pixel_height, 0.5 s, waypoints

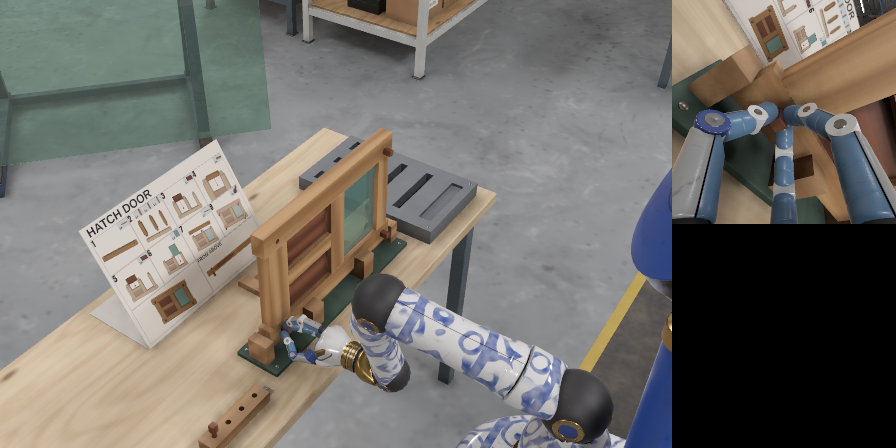R -101 1255 1201, -83 8 55, 45 -50 74, 7, tips 0 -15 145, 7 3 145, -11 6 145. Base. Camera 1286, 0 63 78, 100 0 0

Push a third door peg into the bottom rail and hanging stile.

R288327032500500500505t500496500i502501500m498501500 B500500500
